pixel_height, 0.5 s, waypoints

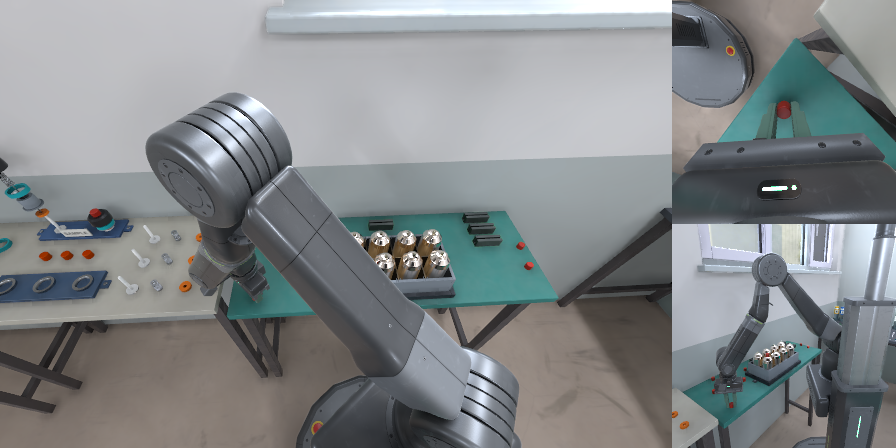R -218 720 372, 0 100 0, -75 0 66, 19. Base. Camera 745, 0 75 66, 100 0 0

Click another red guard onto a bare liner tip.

R307264139500500500481 B500500500
